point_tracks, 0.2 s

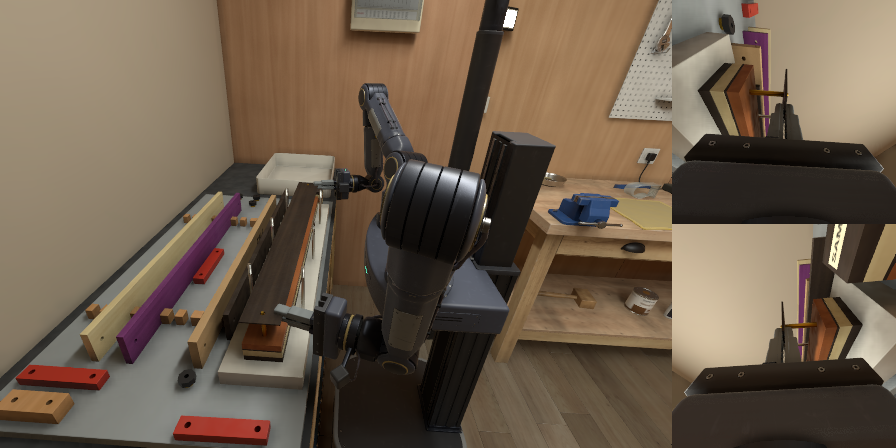R -71 -146 1198, -98 6 -21, -5 88 48, 2. L -103 169 606, -95 -19 25, 5 -88 -47, 2. Base. Camera 590, 4 -88 -47
0: (347.0, 183.0, 1.223)
1: (316.1, 181.3, 1.193)
2: (316.0, 186.9, 1.204)
10: (341.0, 329.4, 0.576)
11: (280.5, 307.5, 0.601)
12: (280.8, 316.3, 0.611)
base: (0.000, 0.000, 0.000)

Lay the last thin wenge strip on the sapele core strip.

0: (346.7, 185.0, 1.227)
1: (315.8, 183.7, 1.197)
2: (315.7, 188.7, 1.207)
10: (341.4, 331.8, 0.581)
11: (281.0, 310.9, 0.605)
12: (281.3, 318.7, 0.614)
